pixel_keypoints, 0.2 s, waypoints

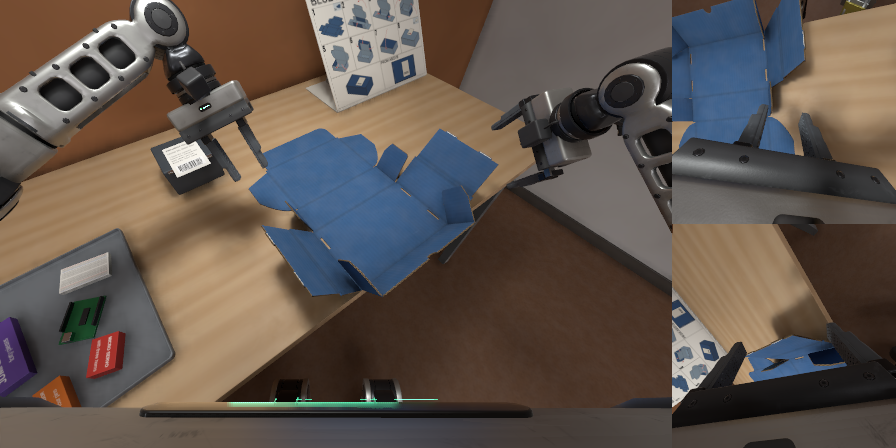R 333 -135 500, -10 12 99, 19 98 -10, 110. L -153 -99 449, 39 76 52, -90 43 4, 43. Base. Head 0 55. Camera 478, 0 -57 -82

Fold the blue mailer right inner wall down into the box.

R725373572657373556679461549 L394350625424452553452423560 B500500500 E500500
